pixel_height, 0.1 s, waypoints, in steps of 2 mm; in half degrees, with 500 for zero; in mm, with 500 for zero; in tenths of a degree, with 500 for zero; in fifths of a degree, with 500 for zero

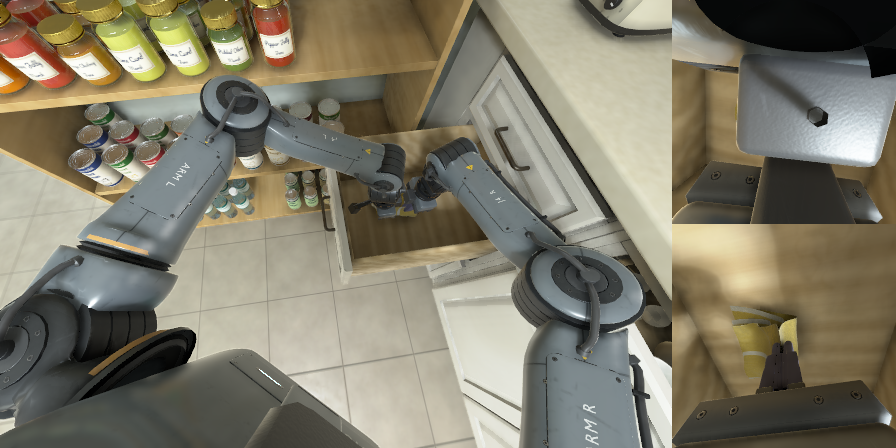R 237 666 318, -7 99 8, 18 9 -98, 3. L 157 666 308, 20 96 17, 11 15 -98, 3. Base. Head 31 69. Camera 1184, 0 93 36, 100 0 0

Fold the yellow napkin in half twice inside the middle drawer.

R407207258500500500498 L383211257500500500503 B500500500
